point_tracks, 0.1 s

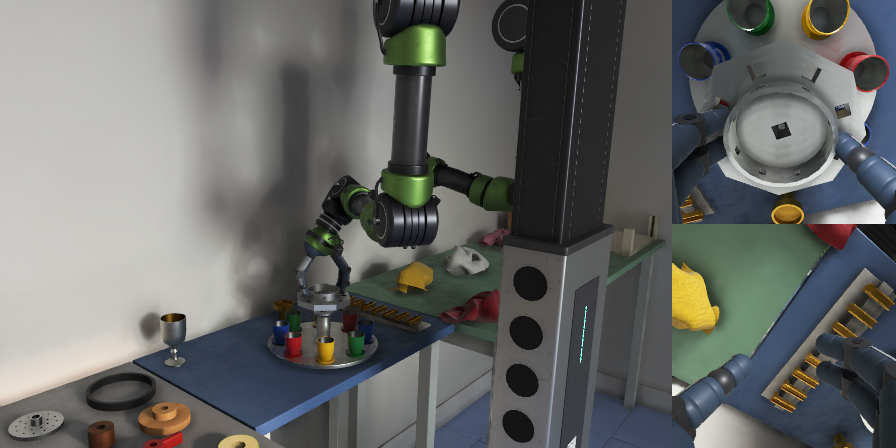R 205 46 1720, -1 98 21, -2 21 -98, 47, tips 0 -33 146, 12 31 147, -12 31 147. L -32 156 1457, -1 98 21, -91 8 -41, 72, tips 0 43 145, 12 -45 146, -12 -45 147. Base. Camera 1410, 1 -98 -21
0: (408.7, 197.7, 1.695)
1: (406.0, 236.5, 1.753)
2: (408.4, 242.1, 1.688)
3: (0.000, -0.033, 0.146)
4: (0.012, 0.031, 0.147)
5: (-0.012, 0.031, 0.147)
10: (321.7, 239.5, 1.431)
11: (303.9, 290.3, 1.438)
12: (338.9, 285.5, 1.475)
13: (0.000, 0.043, 0.145)
14: (0.012, -0.045, 0.146)
15: (-0.012, -0.045, 0.147)
base: (0.000, 0.000, 0.000)

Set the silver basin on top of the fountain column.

0: (408.7, 197.7, 1.695)
1: (406.0, 236.5, 1.753)
2: (408.4, 242.1, 1.687)
4: (0.012, 0.032, 0.147)
10: (321.7, 242.2, 1.432)
11: (306.9, 292.5, 1.443)
12: (336.1, 288.4, 1.474)
13: (0.000, 0.020, 0.141)
14: (0.012, -0.025, 0.144)
15: (-0.012, -0.026, 0.145)
